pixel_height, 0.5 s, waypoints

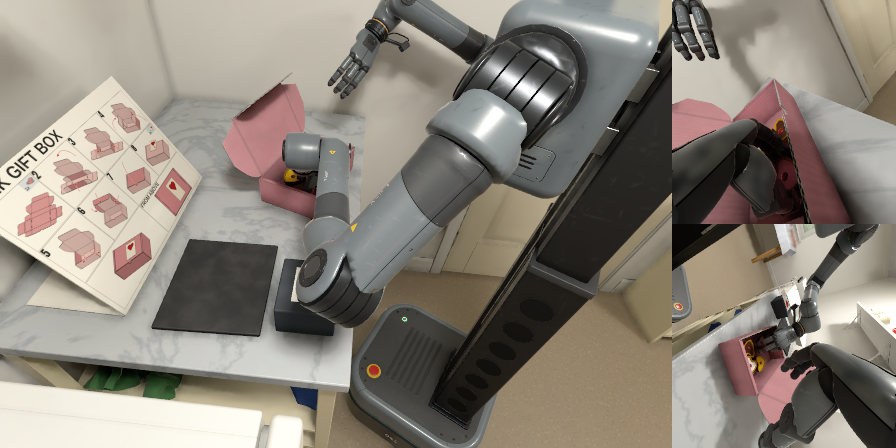R 50 446 972, -58 81 5, -15 -5 -99, 83, tips 16 -3 124, 28 97 125, 6 97 125, -17 97 121. L -28 623 726, -14 99 4, -23 1 -97, 46, tips 17 -15 123, 26 -76 125, 6 -78 125, -13 -41 60. Base. Camera 646, 4 71 70, 100 -6 0

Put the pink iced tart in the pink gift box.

R326078213487488485499t500500500i500500500m500500500r500499500 L307169098500500500510t500504500i500495500m500496500r500501502 B500500500
